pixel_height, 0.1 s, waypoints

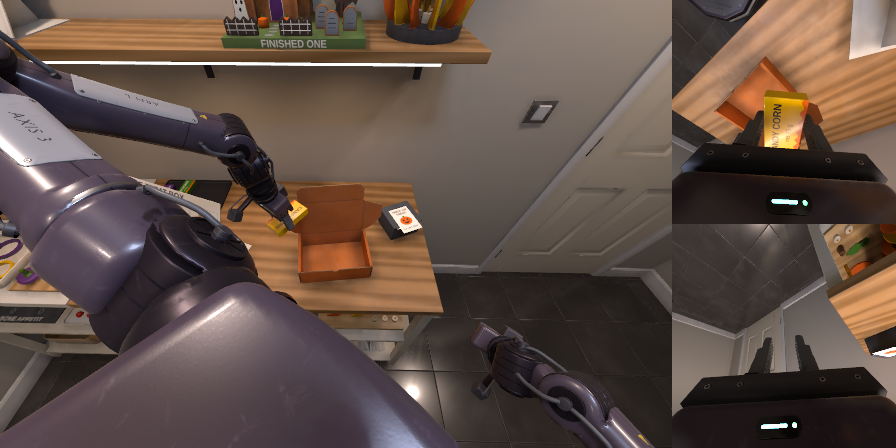R 386 651 185, 38 79 47, -79 1 62, 32. L -149 528 456, 14 98 16, -76 0 65, 54. Base. Head 48 50. Camera 784, 0 77 64, 100 0 0

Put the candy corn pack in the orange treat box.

R493336133500501501500 L314231216497471501497 B500499500 E498500
